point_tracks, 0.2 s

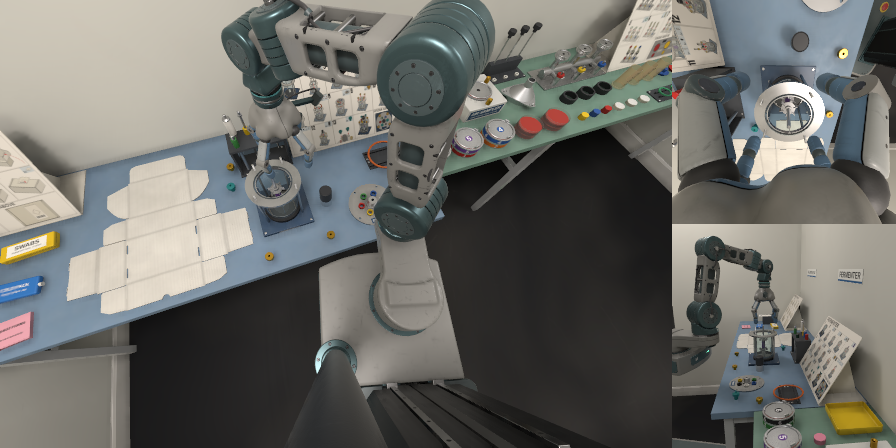R -131 -181 630, 0 40 92, -43 83 -36, 116, tips 0 -69 158, 66 0 158, 0 66 158, -66 0 158. Base. Camera 756, 0 -40 -92
0: (272.7, 113.7, 0.520)
1: (296.6, 133.0, 0.654)
2: (269.3, 171.8, 0.605)
3: (0.000, -0.069, 0.158)
4: (0.066, 0.000, 0.158)
5: (0.000, 0.066, 0.158)
6: (-0.066, 0.000, 0.158)
base: (0.000, 0.000, 0.000)

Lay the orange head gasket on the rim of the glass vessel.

0: (299.6, 107.6, 0.545)
1: (319.4, 124.6, 0.684)
2: (290.4, 167.8, 0.626)
3: (0.000, -0.080, 0.158)
4: (0.079, 0.000, 0.157)
5: (0.000, 0.080, 0.158)
6: (-0.080, 0.000, 0.158)
